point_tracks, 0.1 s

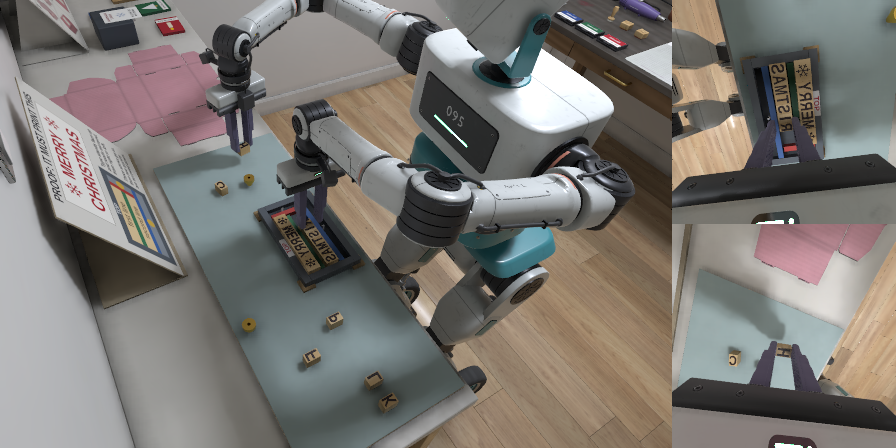R -230 -197 1154, -7 65 75, 71 -50 50, 27. L -56 -12 1016, -7 65 76, -86 35 -38, 30. Base. Camera 1626, 7 -65 -75
0: (236.4, 100.2, 1.063)
1: (232.7, 146.0, 1.142)
2: (248.4, 138.1, 1.165)
10: (310.5, 176.8, 0.925)
11: (298.4, 221.3, 1.007)
12: (318.9, 213.3, 1.026)
base: (0.000, 0.000, 0.000)

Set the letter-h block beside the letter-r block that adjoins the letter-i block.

0: (243.4, 104.8, 1.041)
1: (239.6, 150.7, 1.120)
2: (254.5, 143.5, 1.141)
10: (327.8, 188.5, 0.899)
11: (312.8, 233.7, 0.979)
12: (336.0, 224.3, 1.000)
